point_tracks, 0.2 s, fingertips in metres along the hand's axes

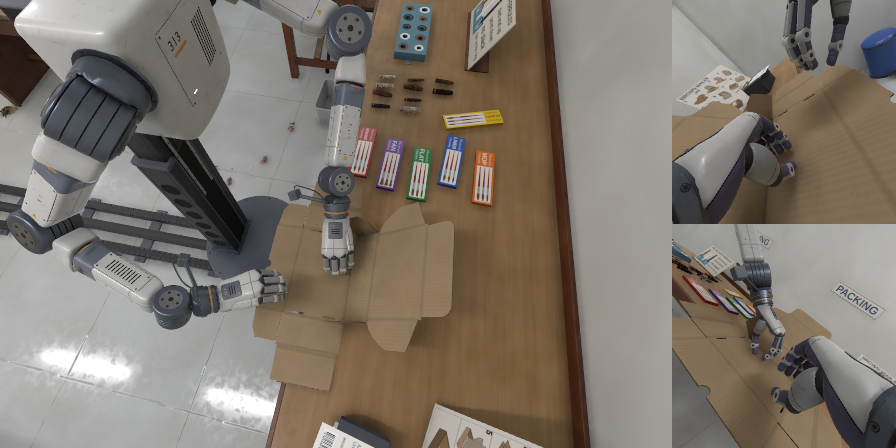R -150 145 816, 53 19 82, 79 -47 -40, 25, tips 15 27 124, 21 67 125, 4 67 125, -12 68 122, -27 70 109. L -11 102 897, 3 63 78, 2 -78 63, 19, tips 15 -30 124, 21 -63 125, 4 -64 125, -12 -64 122, -28 -66 109. Base. Camera 1676, -3 -42 -90
0: (233.5, 281.0, 0.717)
1: (265.8, 287.2, 0.825)
2: (279.4, 279.8, 0.807)
3 thumb: (0.015, 0.027, 0.124)
4 index: (0.021, 0.067, 0.125)
5 middle: (0.004, 0.067, 0.125)
6 ring: (-0.012, 0.068, 0.122)
7 little: (-0.027, 0.070, 0.109)
10: (328.8, 234.1, 0.803)
11: (330.9, 255.5, 0.909)
12: (330.5, 268.0, 0.884)
13 thumb: (0.015, -0.030, 0.124)
14 index: (0.021, -0.063, 0.125)
15 middle: (0.004, -0.064, 0.125)
16 ring: (-0.012, -0.064, 0.122)
17 little: (-0.028, -0.066, 0.109)
base: (0.000, 0.000, 0.000)

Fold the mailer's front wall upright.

0: (219.0, 282.1, 0.739)
1: (254.5, 285.1, 0.847)
2: (268.1, 274.8, 0.823)
3 thumb: (0.015, 0.021, 0.124)
4 index: (0.021, 0.072, 0.125)
5 middle: (0.004, 0.072, 0.125)
6 ring: (-0.012, 0.073, 0.122)
7 little: (-0.027, 0.075, 0.109)
10: (329.3, 235.4, 0.814)
11: (331.4, 254.4, 0.923)
12: (331.0, 271.1, 0.890)
13 thumb: (0.015, -0.016, 0.127)
